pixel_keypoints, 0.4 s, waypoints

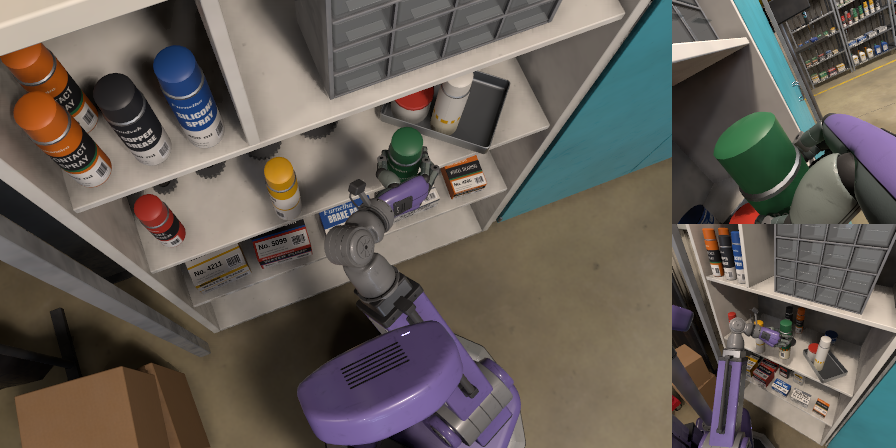R 127 -127 1302, -3 -75 66, 100 -4 0, 54, tips 15 13 122, 20 82 123, 4 82 123, -13 82 119, -28 80 106. Camera 1513, -1 -28 -96

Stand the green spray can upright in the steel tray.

R622418507600351507631351506t502536488i499484500m500486497r500494500l500500500
